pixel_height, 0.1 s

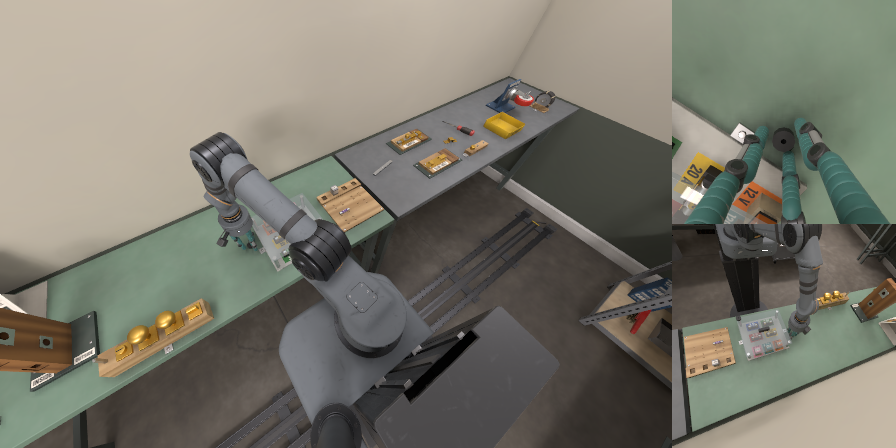R -349 832 472, 0 100 0, -92 0 -40, 40. Base. Camera 840, 0 82 57, 100 0 0

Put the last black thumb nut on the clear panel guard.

R249243008501500500460
